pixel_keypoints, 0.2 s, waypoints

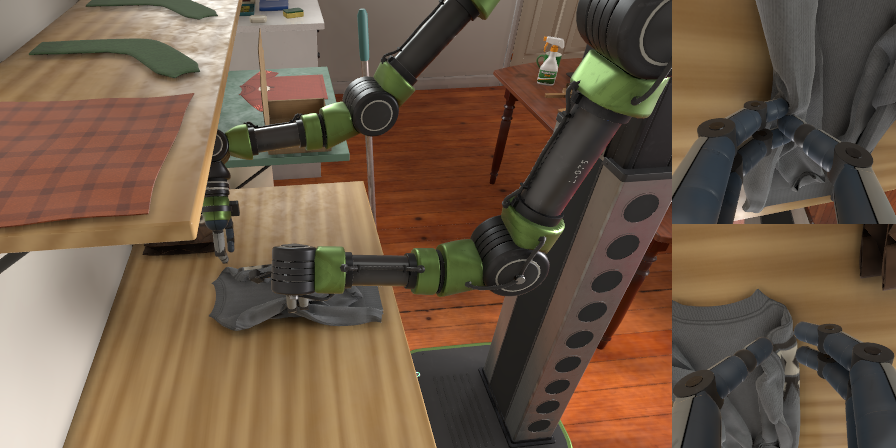R -249 62 1083, 0 79 61, -10 -61 79, 18, tips 0 -18 145, 12 17 147, -12 17 147. L -78 158 991, -2 63 78, -10 -78 62, 0, tips 0 3 144, 12 -5 147, -12 2 145. Base. Camera 784, -1 -79 -61

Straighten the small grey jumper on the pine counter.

R381475500388549498389531503t500500500i500500500m500500500 L458537534460594516461605513t500472481i500527484m500520487 B500500500
